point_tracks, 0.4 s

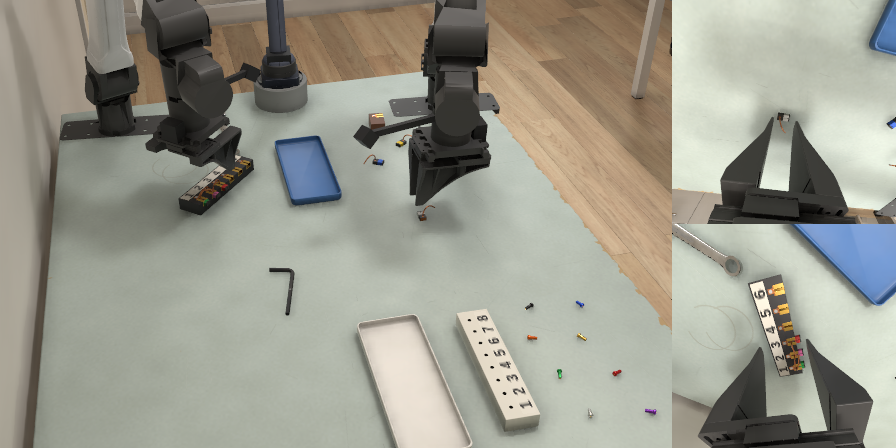R -187 -102 1310, 4 79 62, 86 28 -41, 53. L 120 -45 1242, -1 82 57, -21 -56 80, 26. Camera 731, -2 -81 -58
0: (205.2, 89.9, 1.236)
1: (196.7, 152.0, 1.325)
2: (234.6, 163.9, 1.295)
10: (421.4, 120.2, 1.174)
11: (411.7, 184.4, 1.260)
12: (420.6, 200.8, 1.224)

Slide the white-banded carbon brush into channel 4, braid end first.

0: (159.8, 130.4, 1.175)
1: (168.7, 180.0, 1.282)
2: (206.8, 192.5, 1.250)
10: (427.8, 123.5, 1.177)
11: (418.0, 187.2, 1.264)
12: (427.7, 203.6, 1.227)
